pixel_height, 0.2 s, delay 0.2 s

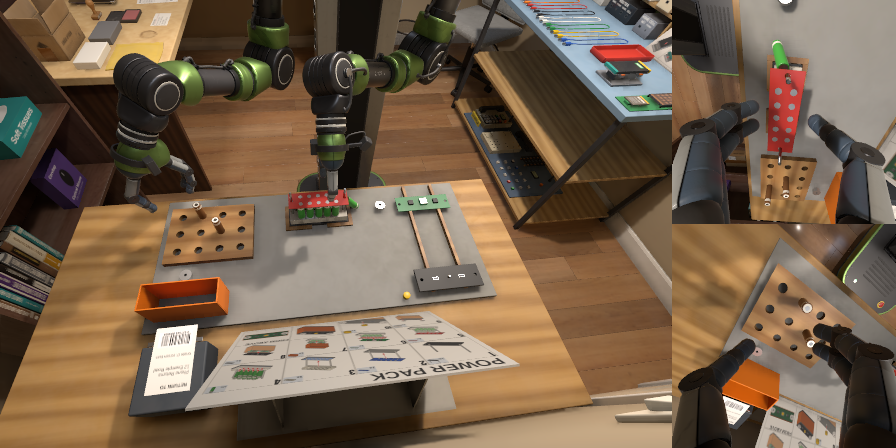R -341 525 407, 1 100 0, 69 0 72, 64, tips 0 -41 146, 12 40 147, -12 39 147. L 4 546 468, -1 100 1, 12 1 -99, 54, tips 0 36 146, 12 -35 147, -12 -35 147. Base. Camera 688, 3 84 55, 100 -3 0

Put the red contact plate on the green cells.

R168194164500500500501t500500500i500500500m500500500 L379177147500500500498t500499500i500501500m500501500 B500500500
